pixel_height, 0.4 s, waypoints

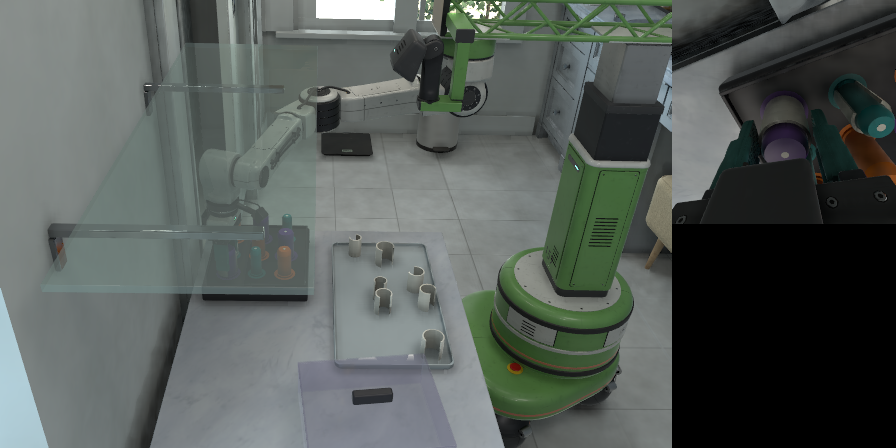R -221 847 1215, 0 100 0, 15 0 99, 52. Base. Camera 929, 1 53 85, 100 -3 0

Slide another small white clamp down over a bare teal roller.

R241241128500500500500 B500500500
